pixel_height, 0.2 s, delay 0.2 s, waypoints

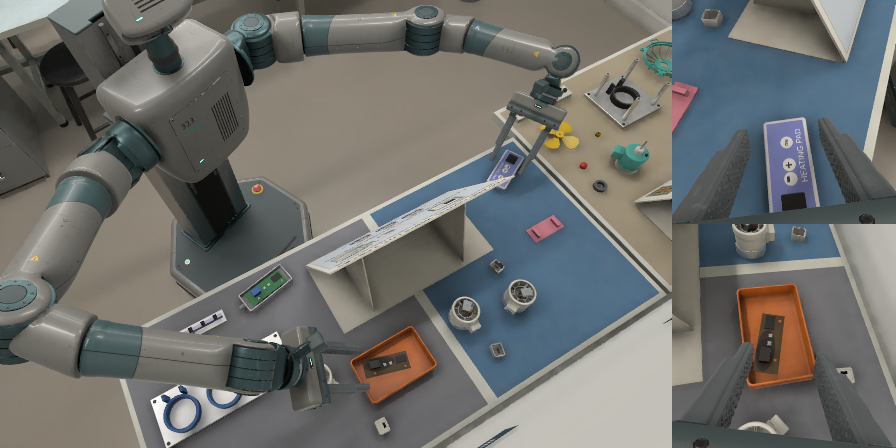R 4 899 182, 62 77 14, 21 0 -98, 60. L 399 962 701, -37 76 -54, -83 0 56, 68. Base. Camera 1029, -4 87 48, 100 4 0

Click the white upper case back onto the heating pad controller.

R356368129500500501500 L499177026 B500500500
